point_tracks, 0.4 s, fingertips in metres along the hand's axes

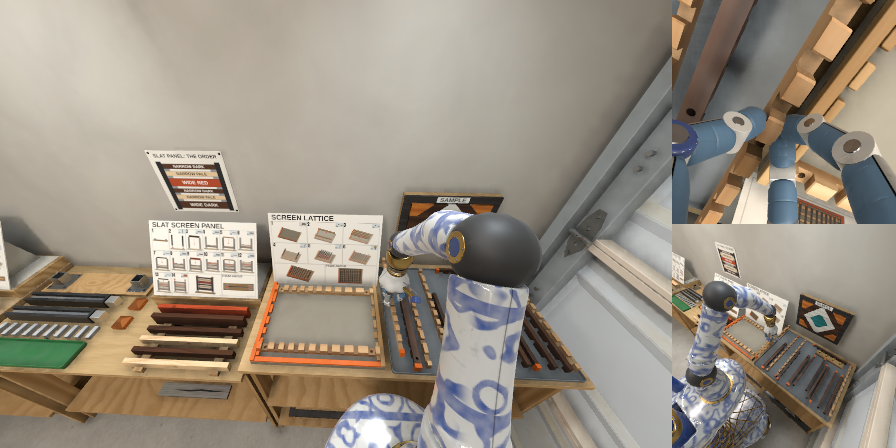R 180 256 755, 0 80 60, -100 -2 2, 5, tips 0 -21 146, 5 2 147, -5 2 147. Base. Camera 748, 0 -80 -60
0: (393.9, 275.5, 0.683)
1: (392.1, 299.0, 0.755)
2: (384.6, 298.9, 0.756)
3 thumb: (0.000, -0.021, 0.146)
4 index: (0.005, 0.002, 0.147)
5 middle: (-0.005, 0.002, 0.147)
base: (0.000, 0.000, 0.000)

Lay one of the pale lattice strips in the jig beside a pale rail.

0: (366.1, 280.4, 0.651)
1: (367.5, 307.0, 0.715)
2: (358.0, 301.5, 0.731)
3 thumb: (0.000, -0.006, 0.138)
4 index: (-0.018, -0.011, 0.130)
5 middle: (0.017, -0.010, 0.131)
